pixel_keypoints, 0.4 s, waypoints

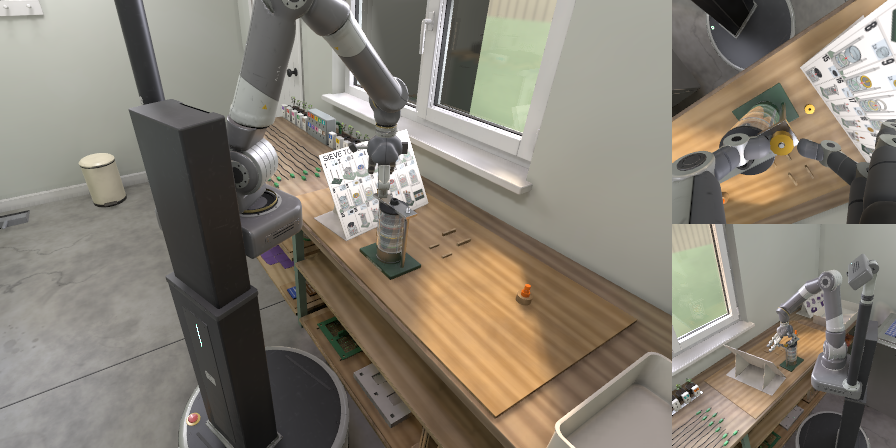R 138 -102 1198, 0 85 53, 6 -53 85, 31, tips 0 -29 158, 30 121 160, 0 26 160, -30 122 160. Base. Camera 780, 0 -85 -53

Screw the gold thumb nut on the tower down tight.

R547395502545453510544448493t500515494i500494505m500478488r500494505 B500500500
